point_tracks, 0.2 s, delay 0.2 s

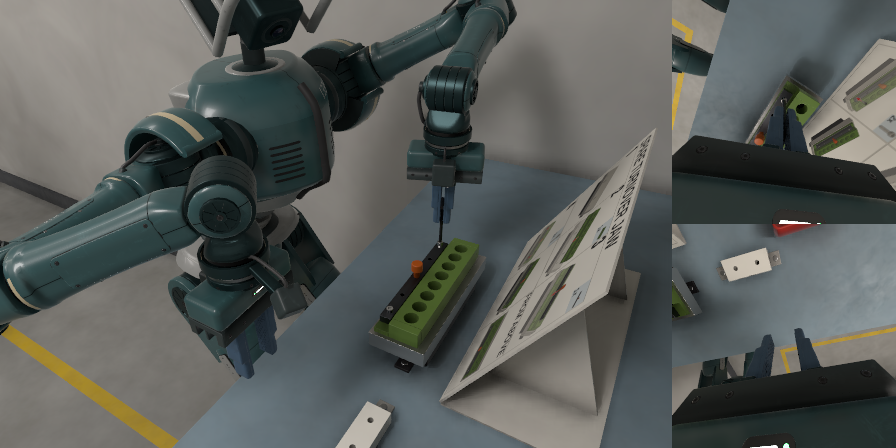R -92 149 572, 6 83 55, -55 49 -68, 30. L 172 -16 813, 7 82 57, 97 9 -24, 5. Base. Camera 586, -6 -83 -55
0: (237.3, 271.3, 0.506)
1: (268.9, 339.0, 0.589)
2: (240.1, 368.3, 0.555)
10: (445.4, 146.1, 0.745)
11: (448.7, 213.7, 0.810)
12: (433.3, 212.4, 0.816)
base: (0.000, 0.000, 0.000)

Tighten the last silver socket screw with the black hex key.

0: (237.4, 271.3, 0.506)
1: (269.0, 339.1, 0.589)
2: (240.2, 368.4, 0.555)
10: (445.2, 146.2, 0.744)
11: (444.1, 216.3, 0.805)
12: (437.2, 210.3, 0.820)
